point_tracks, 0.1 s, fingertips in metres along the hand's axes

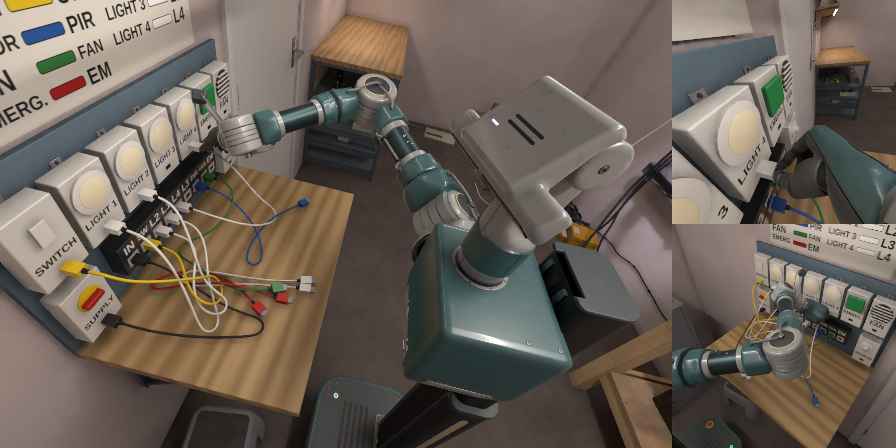R -336 -199 812, -79 32 52, 19 -68 70, 0, tips 16 43 124, 16 58 127, 6 44 70, -10 41 61, -22 40 56. Base. Camera 738, 15 -69 -71
0: (233.2, 122.8, 0.749)
1: (202.4, 147.5, 0.805)
2: (206.1, 143.5, 0.819)
3 thumb: (0.016, 0.043, 0.124)
4 index: (0.016, 0.058, 0.127)
5 middle: (0.006, 0.044, 0.070)
6 ring: (-0.010, 0.041, 0.061)
7 little: (-0.022, 0.040, 0.056)
base: (0.000, 0.000, 0.000)

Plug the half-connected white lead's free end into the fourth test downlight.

0: (238.0, 120.9, 0.742)
1: (205.6, 146.7, 0.795)
2: (210.8, 141.1, 0.815)
3 thumb: (0.015, 0.027, 0.125)
4 index: (0.015, 0.067, 0.126)
5 middle: (0.006, 0.043, 0.074)
6 ring: (-0.010, 0.042, 0.064)
7 little: (-0.022, 0.040, 0.058)
